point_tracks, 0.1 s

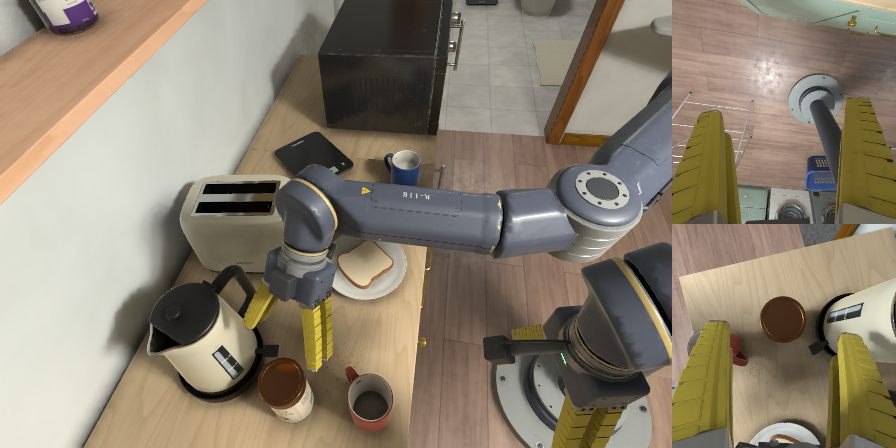R -80 186 601, -21 89 39, -83 -37 41, 101. L 272 215 490, 9 63 77, -4 -77 63, 110. Camera 789, -9 -63 -77
0: (297.5, 277.0, 0.553)
1: (315.7, 360.8, 0.576)
2: (255.8, 322.3, 0.625)
10: (586.2, 356.7, 0.397)
11: (528.6, 340.8, 0.531)
12: (567.9, 447.9, 0.449)

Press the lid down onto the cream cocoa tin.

done
